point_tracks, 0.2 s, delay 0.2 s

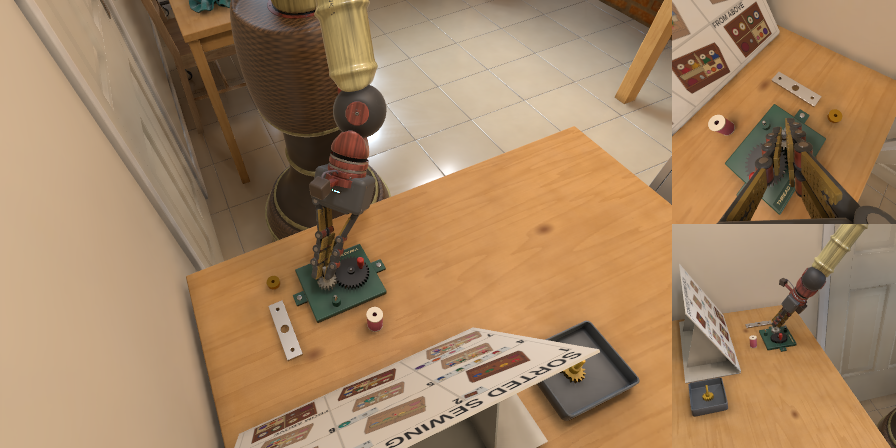R -18 77 759, -20 91 37, -87 -33 36, 5. Camera 714, -9 -60 -79
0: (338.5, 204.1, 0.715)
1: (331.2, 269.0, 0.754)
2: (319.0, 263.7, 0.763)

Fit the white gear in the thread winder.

0: (338.8, 206.5, 0.720)
1: (330.3, 270.2, 0.761)
2: (320.6, 266.0, 0.768)
